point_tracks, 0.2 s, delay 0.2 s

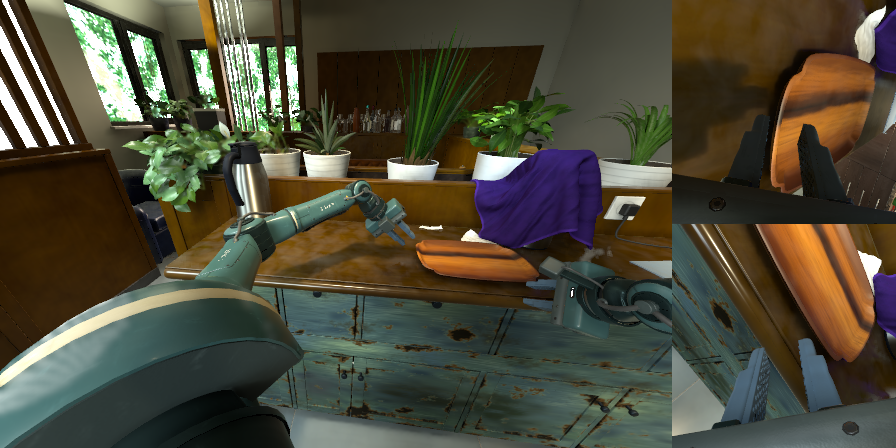R 411 145 465, 3 24 97, 36 -91 21, 26. L 211 41 674, 73 60 32, 68 -59 -45, 26. Head 52 25. Camera 1231, 0 -91 -42
0: (596.5, 297.9, 0.348)
1: (531.0, 304.0, 0.460)
2: (534.9, 282.4, 0.470)
10: (378.4, 212.1, 0.635)
11: (411.4, 232.4, 0.664)
12: (399.0, 240.9, 0.684)
head: (0.909, 0.438)

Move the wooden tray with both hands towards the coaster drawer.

0: (591.4, 282.4, 0.376)
1: (535.6, 292.5, 0.487)
2: (533.4, 271.0, 0.498)
10: (378.7, 212.2, 0.635)
11: (411.6, 232.6, 0.663)
12: (399.3, 240.9, 0.683)
